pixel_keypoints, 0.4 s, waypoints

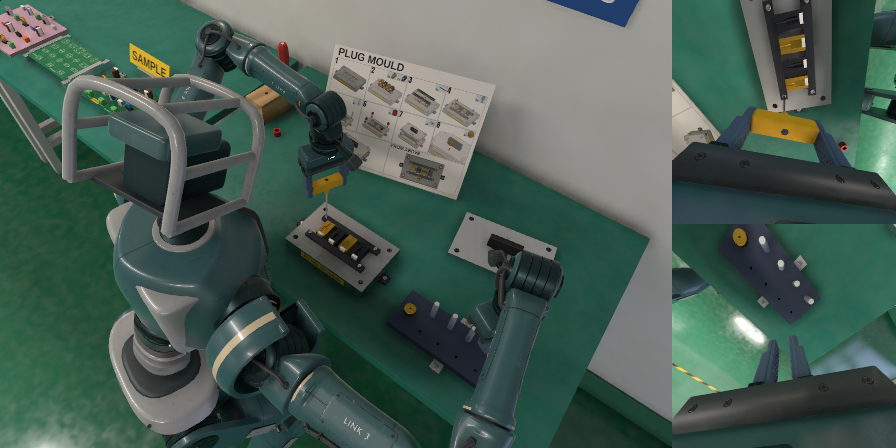R 268 202 816, -3 62 78, 93 -27 24, 16. L -23 -88 1066, -2 62 79, -88 36 -31, 76. Base. Camera 944, 2 -61 -79

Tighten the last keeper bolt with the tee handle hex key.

R675622500644676501661666501 L491384501473435523508451478 B500500500
